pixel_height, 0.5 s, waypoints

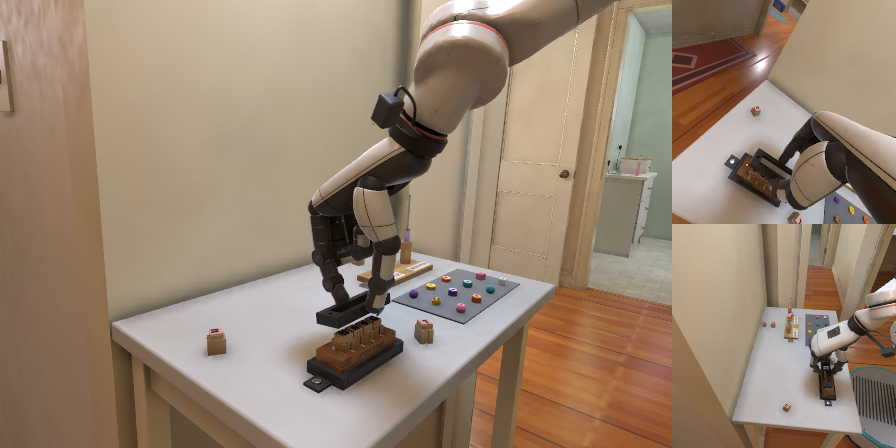R 31 195 509, 9 99 -7, -75 11 65, 16, tips 21 39 177, 22 90 178, 9 63 92, -14 59 82, -31 58 74. Camera 277, 1 21 98, 100 -3 0

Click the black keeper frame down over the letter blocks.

R357299078498501499485t501508498i501494499m500500500r500500500l500500500
